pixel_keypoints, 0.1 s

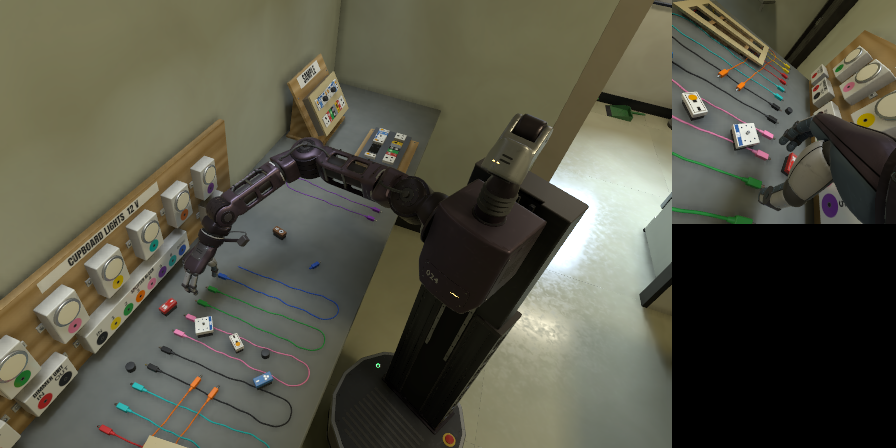R -345 151 1107, -10 71 70, -58 53 -62, 56, tips 13 5 104, 20 73 105, 5 74 105, -8 34 55, -18 33 50. Base. Camera 1026, 10 -71 -70

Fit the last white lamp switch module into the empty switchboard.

R363539501378573499359596503t500500500i500501500m500500500r500500500l500500499 B520509530
